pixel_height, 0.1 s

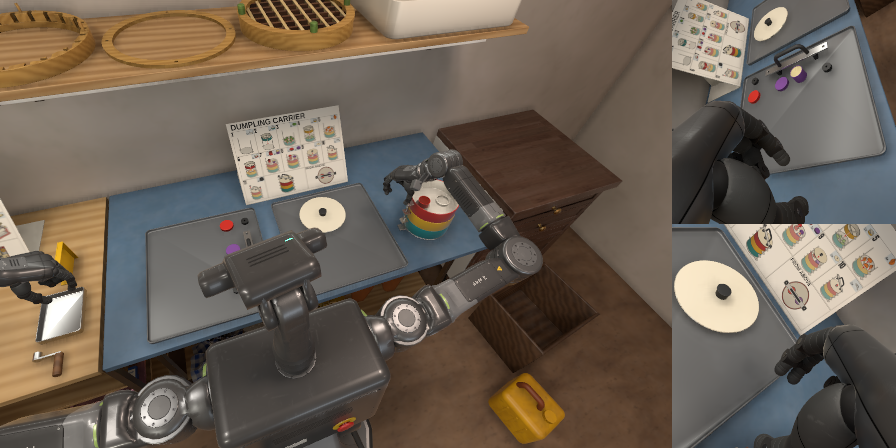R 240 794 763, 0 100 0, -73 0 68, 55, tips 15 12 124, 24 82 126, 7 82 126, -10 40 66, -21 40 59. L -581 713 351, 0 100 0, -75 0 -66, 18, tips 15 -23 124, 15 -70 125, 6 -44 74, -10 -40 66, -22 -40 59. Base. Camera 985, 4 78 63, 100 -5 0

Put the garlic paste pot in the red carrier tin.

R375201181500501501501t500500500i500500500m500500500r500500499l500500500 L058292272500500500499t500501501i500500500m500501499r500500500l500500499 B500500500
